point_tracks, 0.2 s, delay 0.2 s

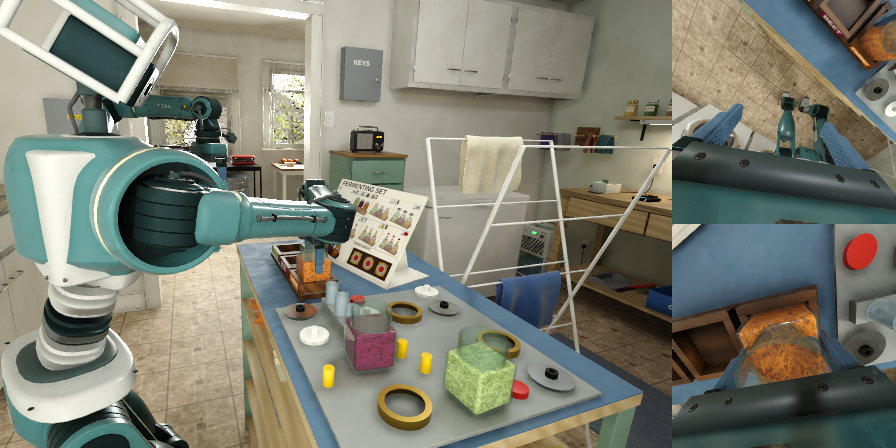R -64 112 1094, -3 97 25, 36 24 -90, 86. L -349 -104 1067, -3 97 25, 72 20 -67, 110. Base. Camera 469, 3 -97 -25
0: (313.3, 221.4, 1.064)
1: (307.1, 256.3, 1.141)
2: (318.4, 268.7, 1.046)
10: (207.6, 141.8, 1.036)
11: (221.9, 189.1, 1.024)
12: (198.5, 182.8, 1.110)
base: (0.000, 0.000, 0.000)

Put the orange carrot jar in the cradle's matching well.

0: (313.3, 221.4, 1.064)
1: (306.3, 255.4, 1.149)
2: (319.3, 269.7, 1.039)
10: (207.4, 141.7, 1.036)
11: (221.9, 188.9, 1.023)
12: (198.4, 182.7, 1.110)
